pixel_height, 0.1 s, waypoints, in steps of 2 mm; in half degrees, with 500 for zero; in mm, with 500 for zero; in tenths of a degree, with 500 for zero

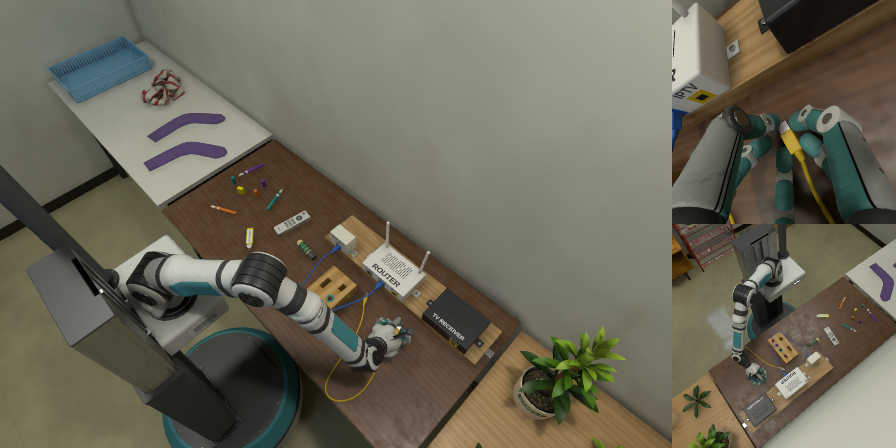R 136 1262 512, 45 67 59, -40 74 -53, 28, tips 0 -20 147, 21 -7 147, 16 18 146, -12 18 146, -20 -6 147. Base. Camera 2049, -4 80 60, 100 5 0

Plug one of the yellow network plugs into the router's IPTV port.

R395329391501500500499t500503500i497501500m498503500r500502501l504500500 B500500500
